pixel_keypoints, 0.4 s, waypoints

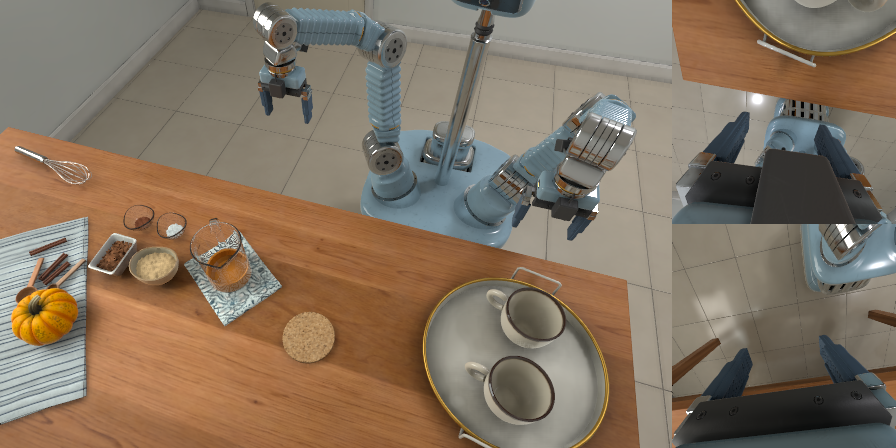R -119 -278 1032, 2 57 82, 95 24 -20, 94. L 411 2 820, 2 58 82, -95 -24 20, 94. Camera 774, -2 -58 -82

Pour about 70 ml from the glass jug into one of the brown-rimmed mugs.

R442243460428304464472317463 L744414446
